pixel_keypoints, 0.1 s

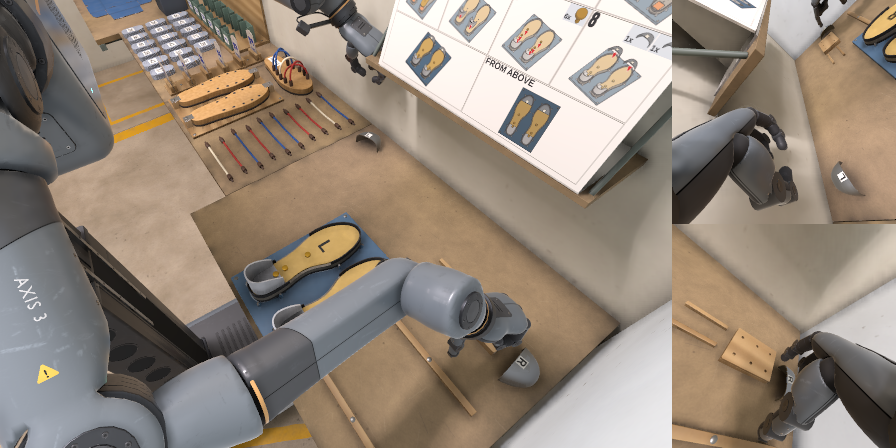R 238 184 579, 10 72 69, 93 -31 18, 60, tips 17 -6 123, 28 99 125, 6 44 75, -13 40 67. L 83 -350 854, 21 46 86, -79 -43 43, 12, tips 17 -26 107, 26 -66 109, 6 -44 75, -13 -40 66. Base. Camera 1529, -6 -60 -79

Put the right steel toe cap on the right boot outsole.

R685622502652701497688668500t500500500i500499500m500500500r500500500 L526212500527277502540284498t500500500i500500500m500500500r500500500
